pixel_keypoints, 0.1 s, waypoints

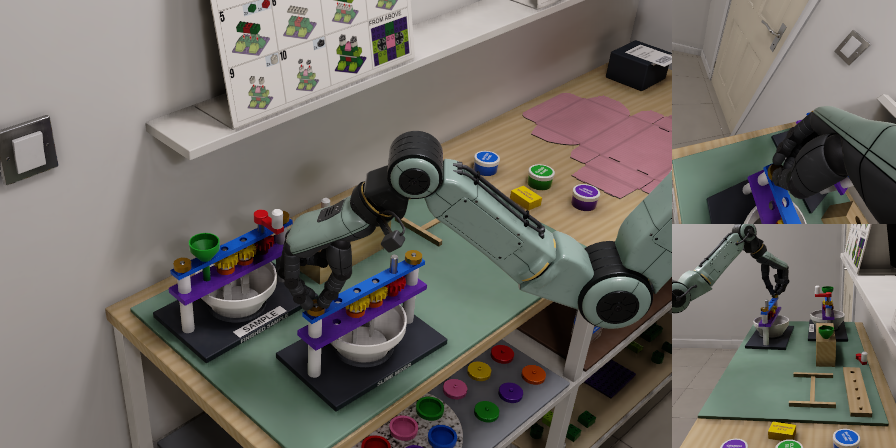R -28 105 1285, -3 82 57, -98 -14 14, 4, tips 20 46 148, 30 67 149, 8 70 149, -13 49 79. Base. Camera 1000, 3 -82 -57

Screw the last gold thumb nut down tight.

R481513504486615503474610505t501507498i500500500m500497499r500500497 B500500500
